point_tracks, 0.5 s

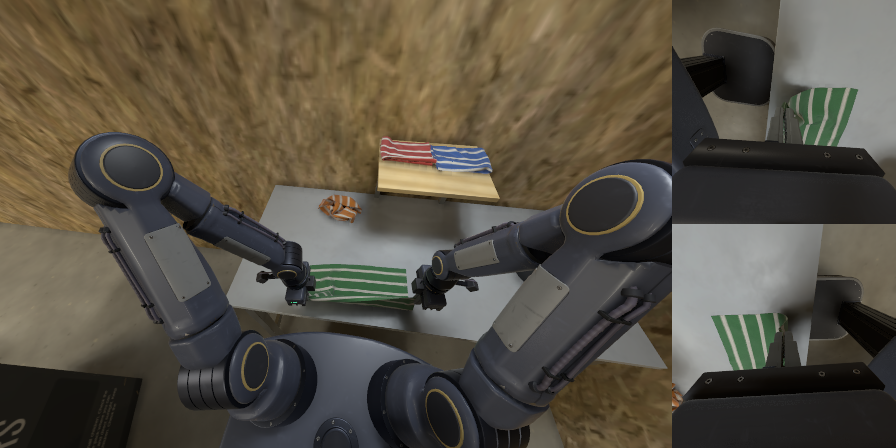R 249 230 683, -7 62 78, -6 78 -62, 2. L -95 221 690, 7 62 78, 6 -79 62, 2. Base. Head 8 52. Camera 790, 0 -62 -79
0: (433.0, 282.4, 0.589)
1: (416.2, 295.1, 0.690)
2: (417.4, 302.2, 0.676)
10: (295.9, 278.2, 0.596)
11: (304.6, 291.2, 0.697)
12: (303.5, 298.4, 0.683)
base: (0.000, 0.000, 0.000)
head: (0.141, 0.907)

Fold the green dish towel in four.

0: (427.5, 261.5, 0.634)
1: (412.9, 279.4, 0.729)
2: (414.2, 285.6, 0.714)
10: (299.4, 259.0, 0.639)
11: (306.9, 278.5, 0.730)
12: (306.0, 284.1, 0.716)
head: (0.138, 0.907)
